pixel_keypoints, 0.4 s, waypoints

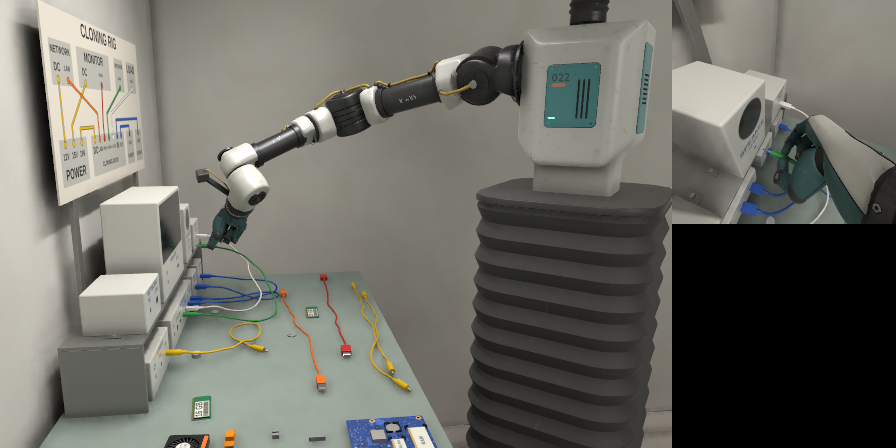R -305 61 1293, -46 88 13, -12 -21 97, 0, tips 18 37 106, 19 56 108, 7 45 63, -10 43 56, -22 42 50. Base. Camera 470, 0 -98 -21

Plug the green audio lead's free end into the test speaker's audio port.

R392473498369540496371536502t501505498i501495497m500499500r500499501l500500500 B500500500
